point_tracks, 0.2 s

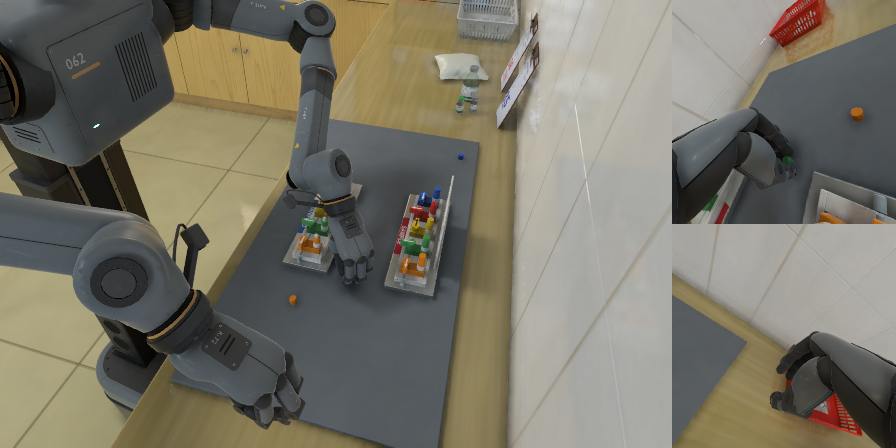R -83 195 527, 1 72 69, 93 25 -28, 28, tips 17 24 123, 25 68 125, 6 69 124, -13 40 67. L 22 105 945, 0 72 69, -48 -61 64, 8, tips 17 -31 124, 24 -57 125, 6 -55 125, -13 -40 67. Base. Camera 755, 0 -72 -69
0: (247.1, 335.8, 0.444)
1: (243.7, 386.9, 0.533)
2: (280.7, 401.7, 0.520)
3: (0.017, 0.024, 0.123)
4: (0.025, 0.068, 0.125)
5: (0.006, 0.069, 0.124)
6: (-0.013, 0.040, 0.067)
10: (346.9, 232.8, 0.862)
11: (342.3, 269.9, 0.954)
12: (349.1, 279.3, 0.936)
13: (0.017, -0.031, 0.124)
14: (0.024, -0.057, 0.125)
15: (0.006, -0.055, 0.125)
16: (-0.013, -0.040, 0.067)
base: (0.000, 0.000, 0.000)

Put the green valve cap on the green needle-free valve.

0: (247.2, 335.8, 0.444)
1: (243.7, 387.0, 0.533)
2: (280.8, 401.8, 0.520)
6: (-0.013, 0.040, 0.066)
10: (347.0, 231.0, 0.859)
11: (342.4, 268.5, 0.950)
12: (349.1, 277.7, 0.933)
13: (0.017, -0.030, 0.123)
14: (0.024, -0.052, 0.125)
15: (0.006, -0.056, 0.124)
